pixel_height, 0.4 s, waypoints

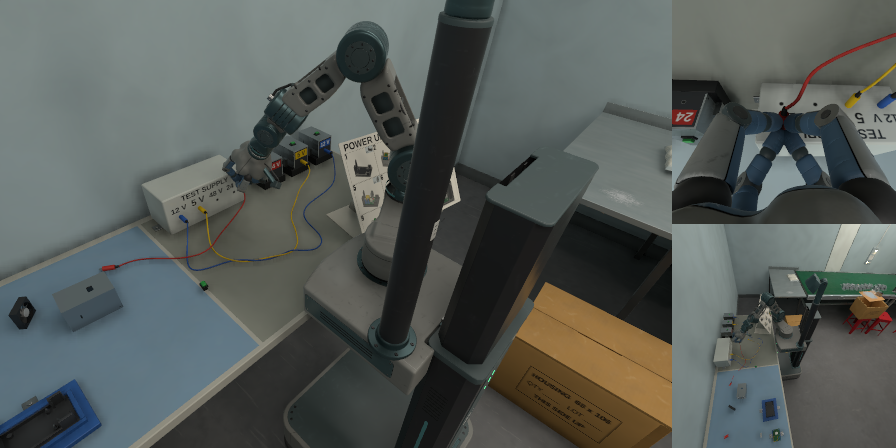R -254 617 956, -45 81 38, -89 -42 -17, 6, tips 0 -16 154, 13 0 154, 0 9 152, -9 0 152. Base. Camera 735, 3 63 78, 100 -5 0

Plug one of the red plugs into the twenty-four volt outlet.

R238178118500506500494t500510495i484500490m500488493r511500493 B500500500
